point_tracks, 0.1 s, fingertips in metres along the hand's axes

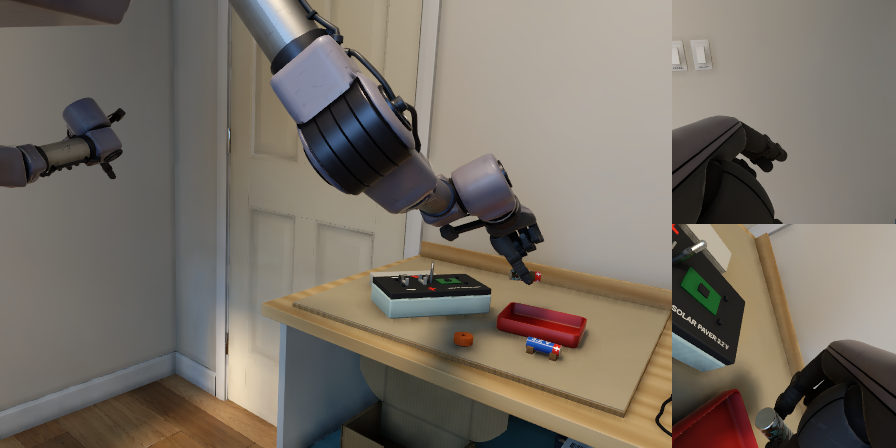R 322 85 908, 49 86 14, 22 -28 93, 3, tips 14 33 124, 21 58 125, 5 45 63, -12 43 56, -28 40 51. L -593 -141 1306, 5 65 76, 85 37 -37, 96, tips 15 12 123, 26 -105 124, 5 -106 125, -16 -106 122, -40 -102 103. Base. Camera 1151, 5 -98 -20
0: (491.9, 212.5, 0.891)
1: (524.4, 275.5, 0.897)
2: (522.9, 270.5, 0.919)
3 thumb: (0.014, 0.033, 0.124)
4 index: (0.021, 0.058, 0.125)
5 middle: (0.005, 0.045, 0.063)
6 ring: (-0.012, 0.043, 0.056)
7 little: (-0.028, 0.040, 0.051)
10: (72.8, 127.4, 1.215)
11: (110.1, 173.5, 1.285)
12: (77.8, 158.2, 1.328)
13 thumb: (0.015, 0.012, 0.123)
14 index: (0.026, -0.105, 0.124)
15 middle: (0.005, -0.106, 0.125)
16 ring: (-0.016, -0.106, 0.122)
17 little: (-0.040, -0.102, 0.103)
base: (0.000, 0.000, 0.000)

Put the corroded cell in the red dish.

0: (510.1, 231.0, 0.890)
1: (543.3, 294.2, 0.892)
2: (542.6, 289.6, 0.911)
3 thumb: (0.020, 0.060, 0.113)
4 index: (0.019, 0.032, 0.112)
7 little: (-0.028, 0.041, 0.051)
